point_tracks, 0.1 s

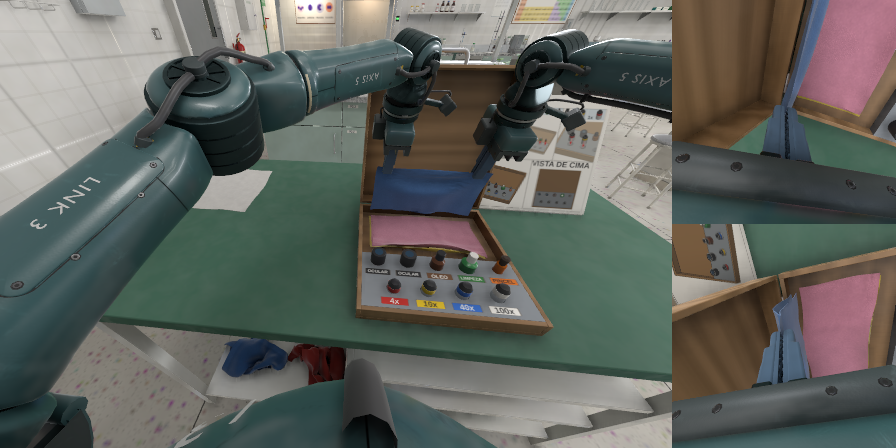R 313 -114 491, 3 58 82, -8 82 -57, 2. L 117 -129 506, 1 57 82, -11 82 -57, 2. Base. Head 6 40. Camera 1183, 0 -76 -64
0: (511.2, 118.5, 0.393)
1: (476.4, 167.5, 0.497)
2: (479.2, 174.3, 0.485)
10: (399.1, 114.3, 0.408)
11: (387.0, 169.0, 0.500)
12: (386.8, 162.6, 0.512)
base: (0.000, 0.000, 0.000)
head: (0.098, 0.700)

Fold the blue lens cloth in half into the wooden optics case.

0: (510.5, 119.0, 0.394)
1: (476.1, 168.0, 0.498)
2: (478.7, 174.2, 0.487)
10: (398.9, 115.2, 0.409)
11: (386.9, 169.3, 0.502)
12: (386.6, 163.4, 0.513)
